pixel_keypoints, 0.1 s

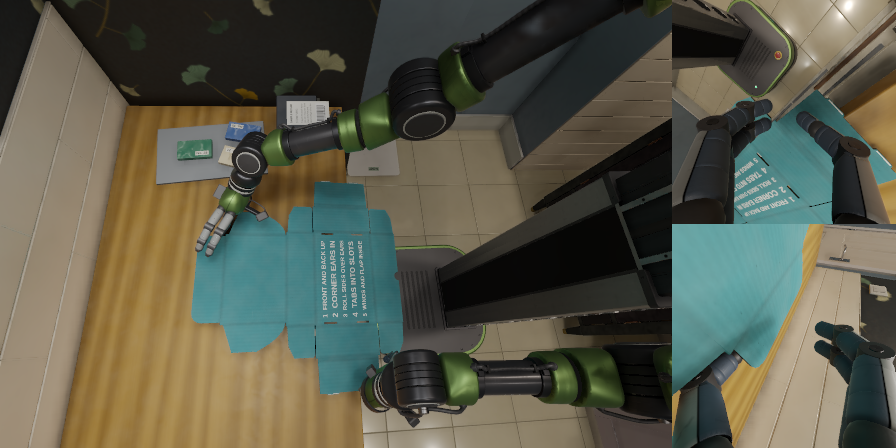R -287 47 752, -47 88 -1, 14 6 -99, 67, tips 0 -43 145, 12 42 147, -12 42 147. L 104 325 729, 13 18 98, -77 63 -1, 27, tips 0 23 146, 12 -21 147, -12 -21 147. Base. Camera 1675, 7 -33 -94

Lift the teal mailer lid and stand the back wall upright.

R399461500379526500370533500t500500500i500500500m500500500 L527744478520730482539707482t500500500i500500500m500500500 B500500500
